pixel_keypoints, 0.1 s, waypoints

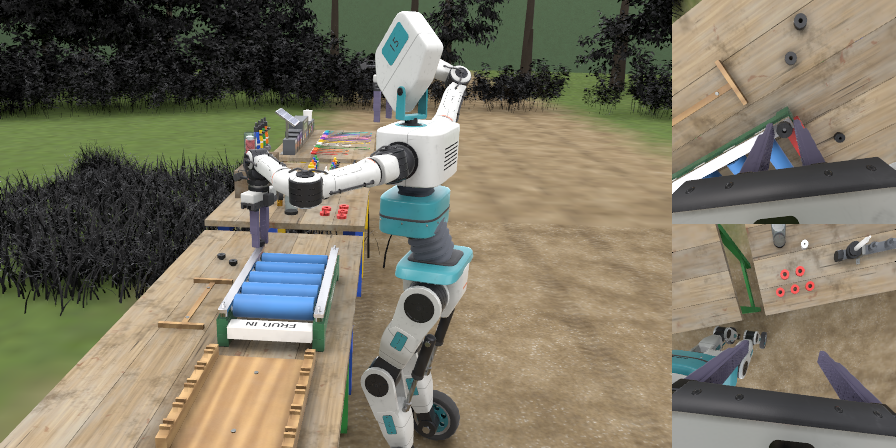R 186 -423 2385, -1 96 29, 41 -26 87, 128. L -235 54 1867, -1 96 29, 45 -26 86, 37. Base. Camera 721, 1 -96 -29

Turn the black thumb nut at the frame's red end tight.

R547294500 L423469500423520501425528499 B500500500
